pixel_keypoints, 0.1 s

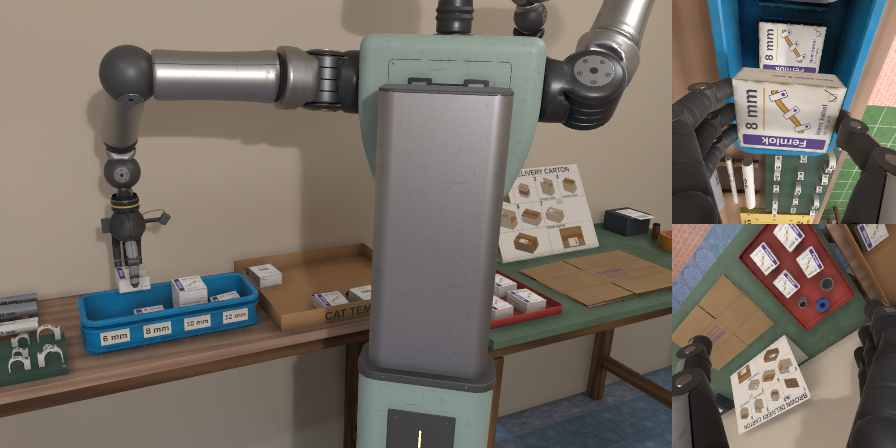R 462 -276 1560, -2 95 30, -98 -8 20, 126, tips 0 -75 145, 23 74 147, 0 74 147, -23 74 147. L -466 109 1415, -1 95 30, 42 28 -86, 80, tips 0 51 145, 23 -47 147, 0 -47 147, -23 -47 147. Base. Camera 1488, 2 -95 -30

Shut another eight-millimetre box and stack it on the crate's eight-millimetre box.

R687262500712337500652333500m500500500r500500500 L297496502303580507298561498t500490500i500505500m500506500r500506500 B500500500
